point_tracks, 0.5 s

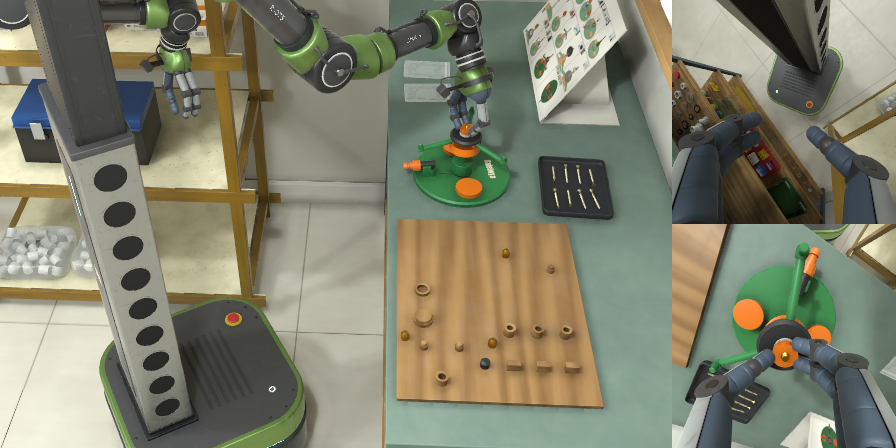R 285 -212 1850, 0 72 70, -52 -59 62, 17, tips 0 -18 145, 12 17 146, -12 16 146. L -351 -262 1952, 10 93 35, -63 -21 75, 49, tips 0 34 146, 12 -32 146, -12 -33 147. Base. Camera 2118, -1 -72 -69
0: (472.8, 78.5, 1.767)
1: (472.1, 129.4, 1.839)
2: (461.5, 120.4, 1.862)
3: (0.000, -0.018, 0.145)
4: (0.012, 0.017, 0.146)
5: (-0.012, 0.016, 0.146)
10: (172.4, 55.6, 1.910)
11: (173.9, 106.4, 1.978)
12: (188.8, 109.9, 1.926)
13: (0.000, 0.034, 0.146)
14: (0.012, -0.032, 0.146)
15: (-0.012, -0.033, 0.147)
base: (0.000, 0.000, 0.000)

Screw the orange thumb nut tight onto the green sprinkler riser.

0: (472.1, 78.1, 1.768)
1: (463.6, 127.4, 1.844)
2: (468.8, 122.2, 1.857)
3: (0.000, -0.009, 0.141)
4: (0.012, 0.009, 0.143)
5: (-0.012, 0.009, 0.143)
10: (172.3, 55.6, 1.910)
11: (173.8, 106.5, 1.978)
12: (188.8, 109.9, 1.925)
14: (0.012, -0.033, 0.146)
